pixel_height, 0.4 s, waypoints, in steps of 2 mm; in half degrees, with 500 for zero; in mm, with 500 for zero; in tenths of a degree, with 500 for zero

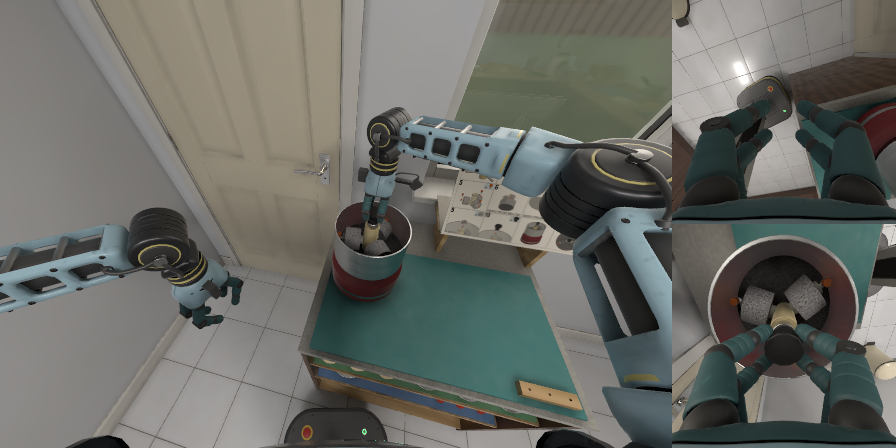R 104 411 427, 0 100 0, -33 0 -94, 22, tips 18 -19 131, 19 19 131, -19 20 131, -19 -20 131. L -244 463 199, 0 100 0, 50 -1 87, 26, tips 18 21 131, 19 -21 131, -19 -21 131, -19 21 131. Base. Camera 1543, 0 73 68, 100 0 0

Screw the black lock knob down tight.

R374211566500620500485t499507498i500487496m500489497r500510496 L219304540500500500501t500501500i500499499m500500500r500501500 B500500500
